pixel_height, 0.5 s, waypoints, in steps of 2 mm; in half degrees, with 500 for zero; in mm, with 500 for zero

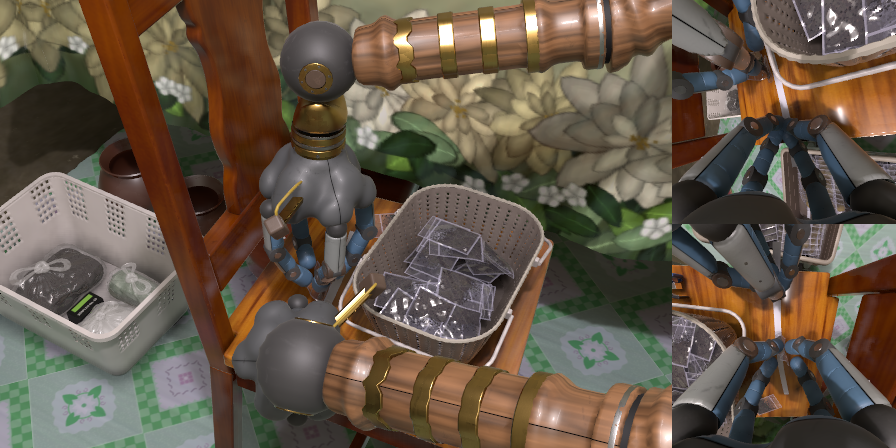R -35 749 718, -4 99 -10, -39 8 92, 22, tips 0 -14 180, 14 2 180, 0 27 179, -27 0 179. L -60 794 621, -9 77 64, 100 7 5, 0, tips 0 8 177, 11 1 180, 2 -9 180, -9 -2 176. Camera 1263, -1 68 73, 100 1 0

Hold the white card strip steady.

R315264262500501500498t500502499i499498499m500499500r500500500 L294356234500500500500t500478484i461499470m499538470r531501476
